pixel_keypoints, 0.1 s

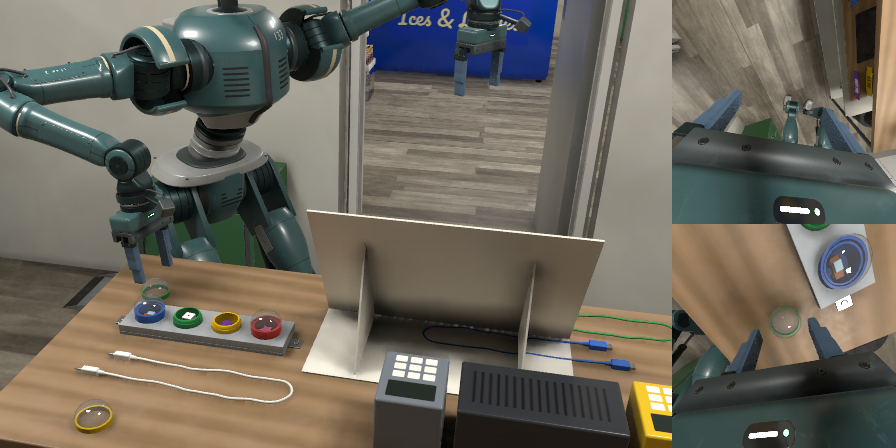R -337 81 1336, 11 92 37, -47 38 -80, 64. L 298 -294 1530, -1 90 43, -73 29 -62, 110. Base. Camera 1492, 1 -90 -43

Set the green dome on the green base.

R306460483327544472311559496 L645205500 B500500500
